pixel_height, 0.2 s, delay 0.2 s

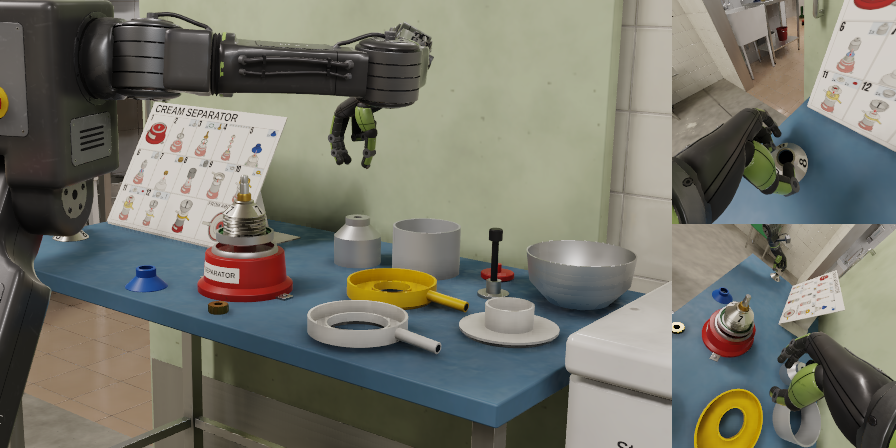R 35 286 1773, 0 100 -1, -69 0 72, 38, tips 15 20 124, 24 74 125, 6 73 125, -10 40 66, -21 39 59. L -561 482 2155, 44 88 16, 35 0 -94, 28, tips 17 -17 107, 16 -77 108, 7 -43 74, -10 -40 66, -22 -39 59. Base. Camera 524, 0 22 98, 100 -1 0

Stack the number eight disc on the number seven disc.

R353158238500500500501t501499499i500500500m500500500r500500500l500500500 L071217042500500500499t500500500i500500500m500500500r500500500l500500500 B500500500
